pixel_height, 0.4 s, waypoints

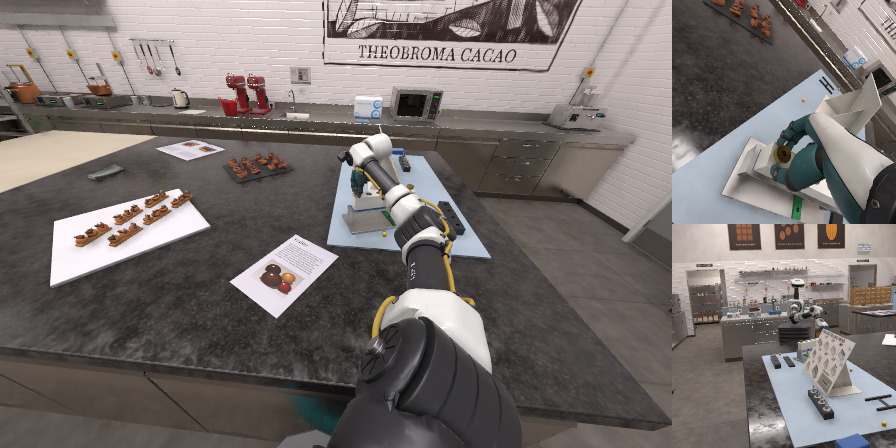R 94 397 770, 1 100 0, -19 0 98, 29, tips 16 25 124, 24 69 125, 6 69 125, -9 40 61, -21 40 55. Base. Head -58 34. Camera 563, 2 58 81, 100 -3 0

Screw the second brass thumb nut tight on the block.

R356190168500459501492t499504500i500495500m501496500r499500505l500500504 B500500500
